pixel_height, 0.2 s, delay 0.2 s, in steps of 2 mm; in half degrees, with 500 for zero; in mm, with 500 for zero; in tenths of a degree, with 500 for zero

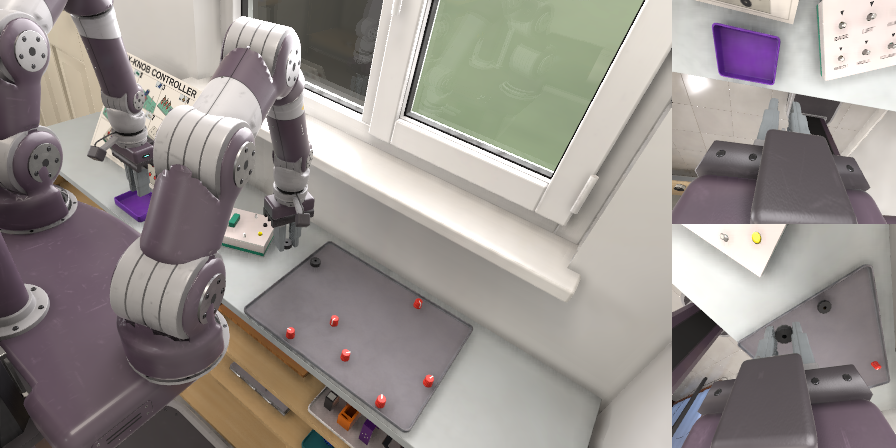R -22 663 736, 1 100 0, 86 -1 52, 24. L -375 646 855, 0 100 0, 79 0 -61, 18. Base. Camera 1507, 8 63 77, 99 -13 0

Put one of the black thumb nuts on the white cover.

R257223426500429501476 L139186431500500500501 B500500500
